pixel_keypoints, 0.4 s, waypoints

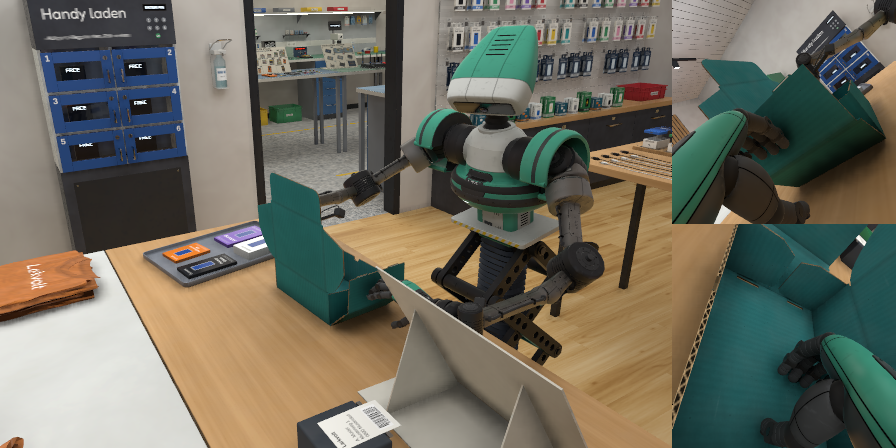R -49 165 1518, 1 94 35, 25 34 -91, 50, tips 15 14 124, 21 80 125, 4 79 125, -12 80 121, -27 82 109. L 118 193 1290, -58 46 68, 47 86 -19, 62, tips 15 -8 125, 20 -84 126, 4 -85 126, -12 -86 122, -28 -87 110. Base. Camera 706, -2 -94 -35

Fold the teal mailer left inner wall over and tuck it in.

R480536505479591500484604509t502505500i501499500m500500500r500500500l500500500 L569584530543633529528591527t500497500i500499500m500501500r500501500l501501500 B500500500
